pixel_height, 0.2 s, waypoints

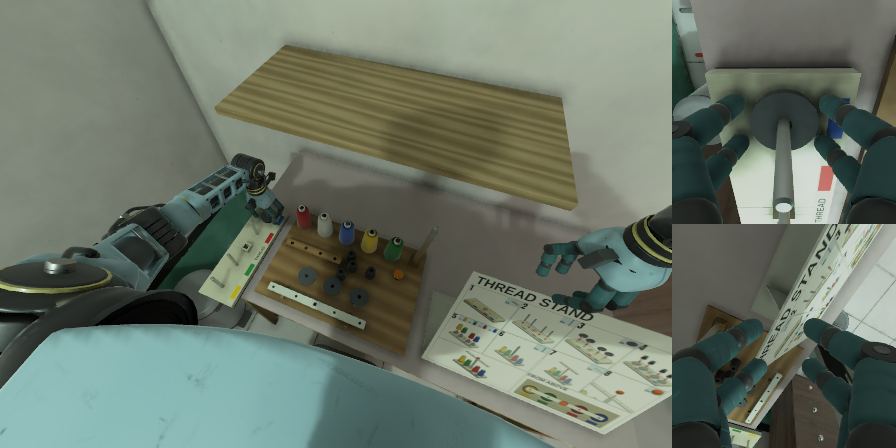R 380 396 131, 0 100 -1, 11 -1 -99, 29, tips 19 -23 131, 19 23 131, -19 23 131, -19 -23 131. L -237 694 474, 0 100 0, 92 0 -38, 55, tips 19 34 131, 19 -37 131, -19 -38 131, -19 34 131. Base. Head 18 58. Camera 731, 0 85 53, 100 0 0

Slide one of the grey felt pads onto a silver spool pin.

R561282334500500500501t500500500i500500500m500500500r500500500 L266210056500500500497t500501500i500502500m500503500r500501500 B500500500 E499500
